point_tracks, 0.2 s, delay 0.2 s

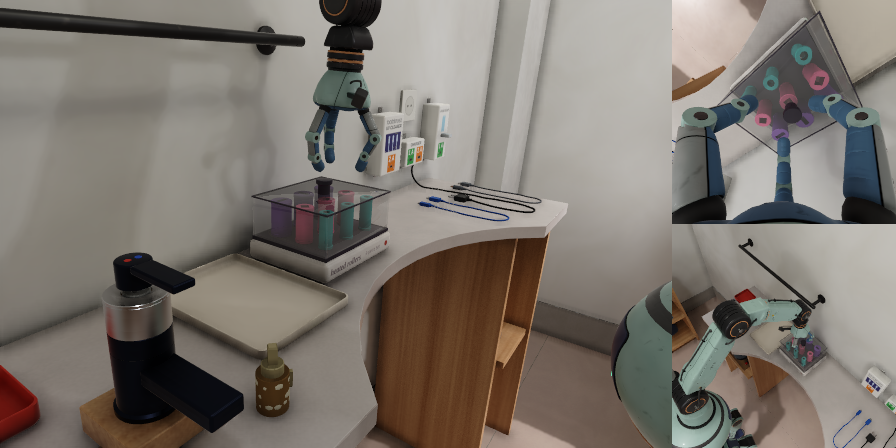R 1 -110 818, -9 94 34, -97 -16 20, 65, tips 0 -42 146, 35 20 147, -35 20 146. Base. Camera 350, 4 -94 -33
0: (341.8, 87.9, 0.777)
1: (359.6, 163.0, 0.810)
2: (311.9, 156.4, 0.827)
3: (0.000, -0.042, 0.146)
4: (0.035, 0.020, 0.147)
5: (-0.035, 0.020, 0.146)
base: (0.000, 0.000, 0.000)

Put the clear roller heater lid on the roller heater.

0: (375.4, 57.4, 0.724)
1: (393.4, 139.1, 0.756)
2: (341.3, 132.6, 0.773)
4: (0.036, 0.020, 0.146)
